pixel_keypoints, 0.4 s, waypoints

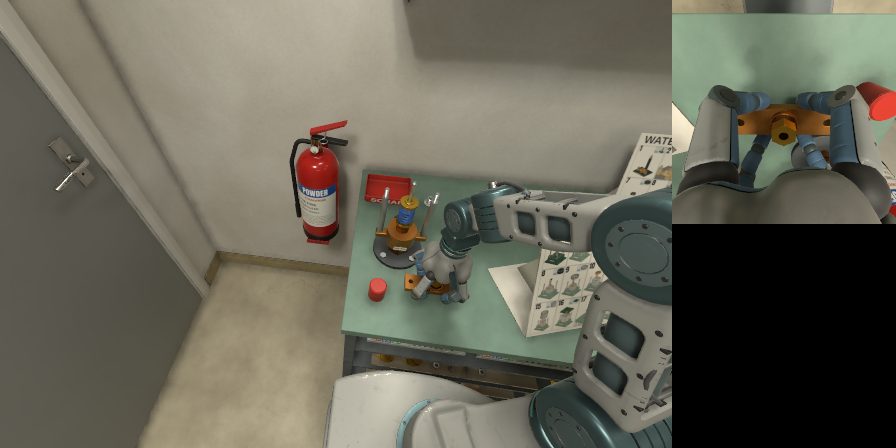R 244 150 752, 0 63 78, -60 -62 51, 58, tips 0 -38 157, 38 0 157, 0 40 157, -39 0 157. Base. Camera 1559, 0 -63 -78

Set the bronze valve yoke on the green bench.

R608565530605614532586587521t500521493i472500488m500470488r530500488 B500500500
